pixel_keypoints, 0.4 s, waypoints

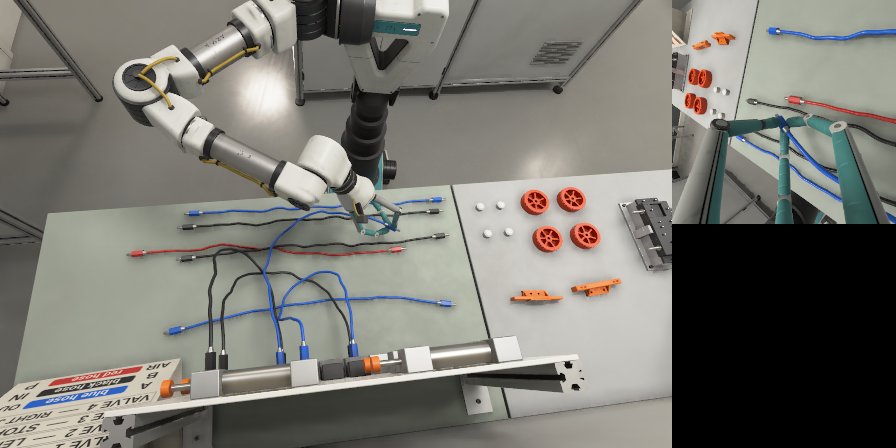R 133 5 913, 55 44 71, -80 3 60, 8, tips 0 -12 196, 8 5 198, -8 5 198. Base. Camera 904, 6 -37 -93

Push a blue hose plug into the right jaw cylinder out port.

R522464458561506434535505473t500528488i453477470m547476469 B500500500
